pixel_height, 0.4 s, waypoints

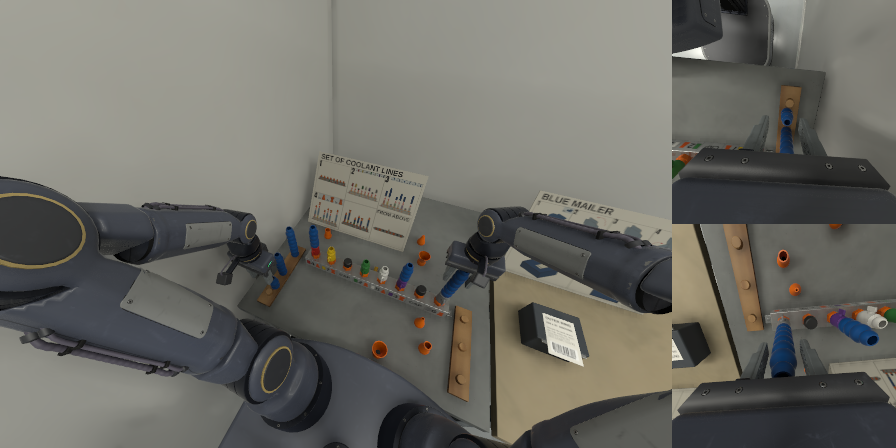R 324 548 282, 0 100 0, -92 0 40, 45. L -216 590 313, 0 100 0, -92 0 40, 42. Base. Camera 742, 0 75 66, 100 0 0

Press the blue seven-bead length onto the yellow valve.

R460274218500500500500 L263268164500500500514 B500500500
